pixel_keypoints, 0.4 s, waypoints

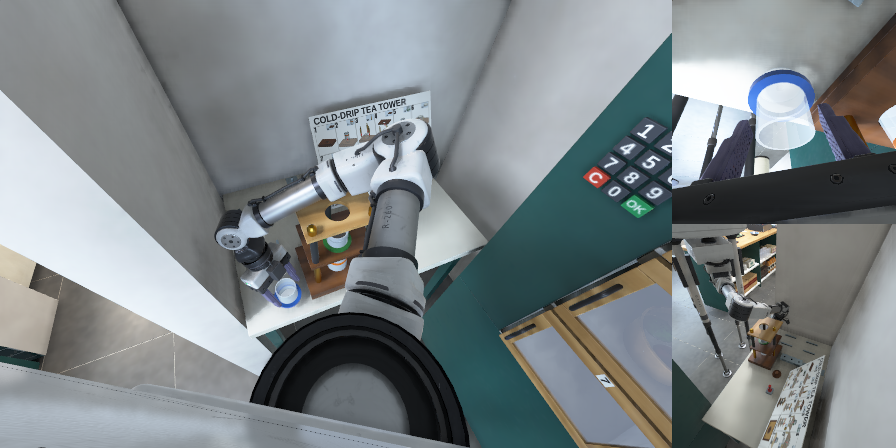R -129 168 677, 35 70 62, 49 -70 51, 69. Base. Head 9 54. Camera 1446, 0 -59 -81

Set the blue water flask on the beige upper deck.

R425553500440615504458577496 B500500500
